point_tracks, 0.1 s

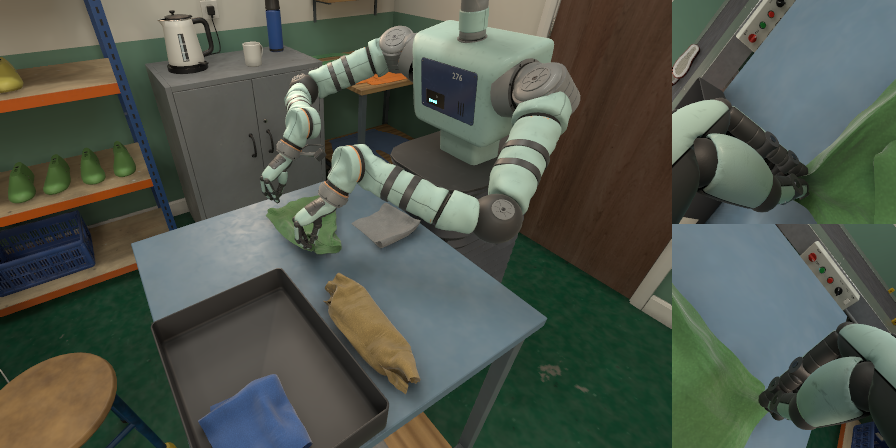R -155 -65 970, -2 81 59, -81 34 -48, 0, tips 12 40 103, 18 38 104, 4 38 104. L -61 41 828, -2 80 60, 89 -26 38, 0, tips 11 -32 105, 18 -42 105, 4 -41 105. Base. Camera 576, -1 -80 -60
0: (271.2, 155.6, 0.899)
1: (278.6, 196.7, 0.975)
2: (271.7, 199.0, 0.965)
3: (0.012, 0.040, 0.103)
4: (0.018, 0.038, 0.104)
5: (0.004, 0.038, 0.104)
10: (305.9, 195.5, 0.757)
11: (311.7, 240.1, 0.832)
12: (303.4, 242.7, 0.825)
13: (0.011, -0.032, 0.105)
14: (0.018, -0.042, 0.105)
15: (0.004, -0.041, 0.105)
base: (0.000, 0.000, 0.000)

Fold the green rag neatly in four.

0: (271.3, 152.3, 0.895)
1: (278.6, 193.9, 0.970)
2: (271.7, 196.2, 0.961)
3: (0.015, 0.061, 0.091)
4: (0.016, 0.023, 0.096)
5: (0.004, 0.030, 0.100)
10: (306.9, 191.6, 0.753)
11: (312.2, 237.0, 0.828)
12: (303.8, 239.4, 0.820)
13: (0.016, -0.061, 0.091)
14: (0.015, -0.022, 0.095)
15: (0.004, -0.032, 0.100)
